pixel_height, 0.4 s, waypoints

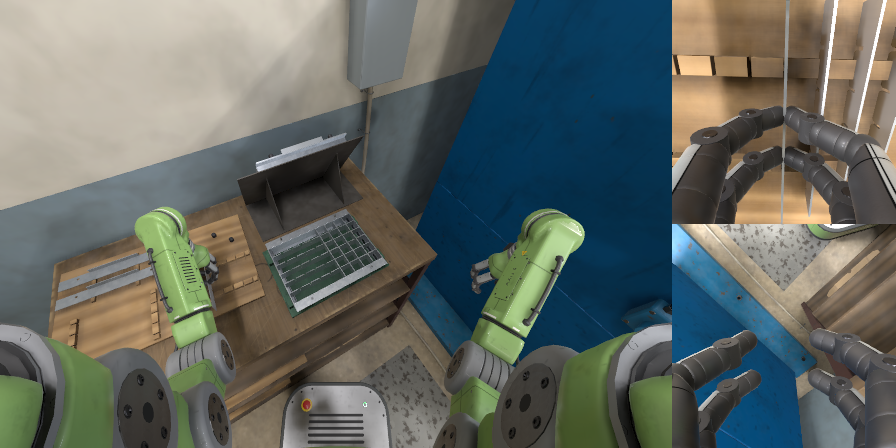R 419 662 287, 0 100 0, -97 0 22, 40, tips 18 -28 146, 18 28 147, -18 28 147, -18 -28 147. L -384 720 338, 0 100 0, -90 0 -44, 0, tips 19 6 145, 18 -6 146, -18 -5 146, -18 6 145. Base. Head 0 53. Camera 769, 0 80 60, 100 -1 0

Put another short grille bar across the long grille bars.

R488285107500500500501t500500500i500500500m500500500r500500500 L210265105500499500500t500472481i500539469m500539469r500461470 B500500500
